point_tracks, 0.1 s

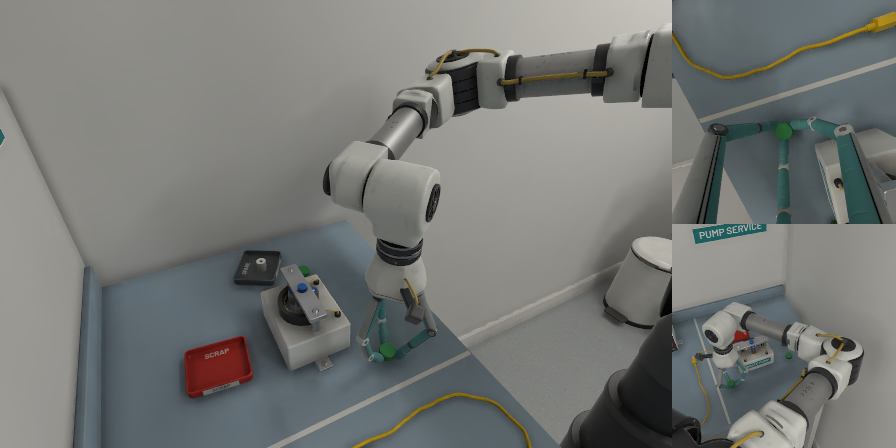R 84 206 632, 0 83 56, -94 -20 29, 22, tips 0 -18 198, 15 8 199, -15 8 199. Base. Camera 550, 0 -83 -56
0: (392.2, 296.2, 0.565)
1: (398.8, 353.0, 0.626)
2: (373.9, 345.5, 0.638)
3: (0.000, -0.018, 0.198)
4: (0.015, 0.008, 0.199)
5: (-0.015, 0.008, 0.199)
base: (0.000, 0.000, 0.000)

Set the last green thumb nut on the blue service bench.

0: (391.3, 301.9, 0.572)
1: (393.4, 356.3, 0.635)
2: (377.4, 351.3, 0.643)
3: (0.001, -0.007, 0.195)
4: (-0.001, -0.003, 0.192)
5: (-0.001, -0.002, 0.194)
